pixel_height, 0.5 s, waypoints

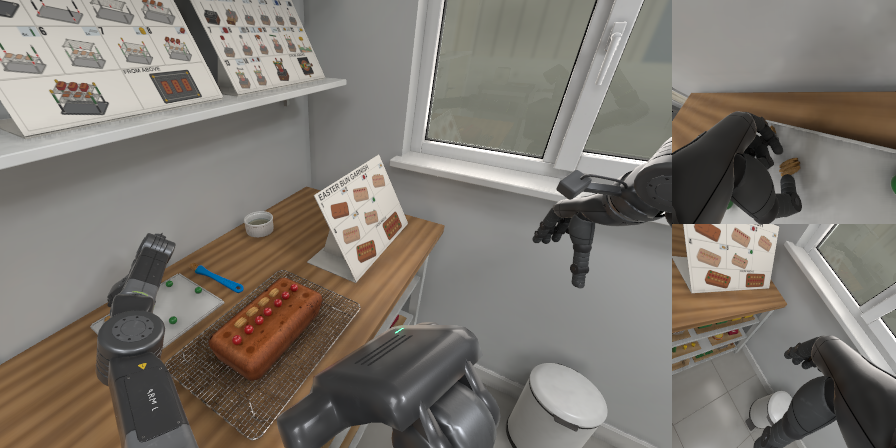R 372 328 435, 0 100 0, 5 0 100, 96, tips 15 -12 123, 21 106 124, 4 106 125, -13 107 122, -28 104 102. L -550 663 635, 0 100 0, 97 0 25, 15, tips 17 -25 106, 17 -68 108, 7 -43 74, -10 -41 66, -22 -39 60. Base. Camera 679, 0 52 86, 100 0 0

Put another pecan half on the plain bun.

R557256351500500500500t500500500 L137313001499497500501t500501500i500500500m500500499r500500500l500500500 B500500500
